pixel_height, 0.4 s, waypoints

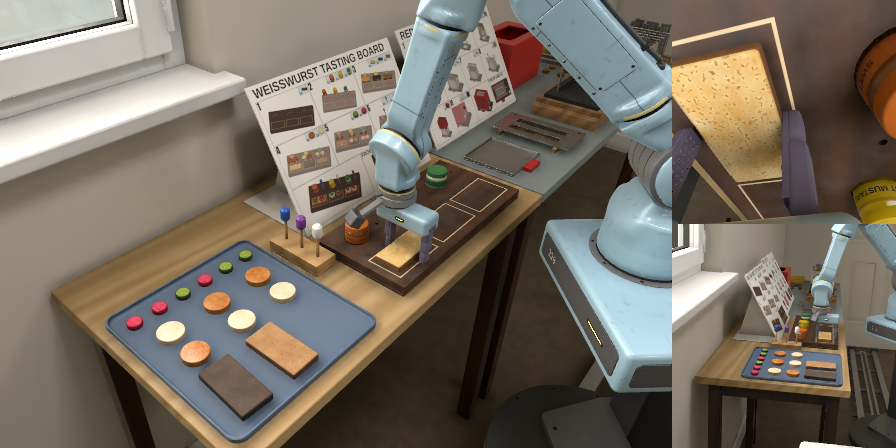R 106 610 817, 0 100 0, -75 0 66, 62. Camera 647, 0 57 82, 100 0 0

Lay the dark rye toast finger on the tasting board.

R390232057500498500500
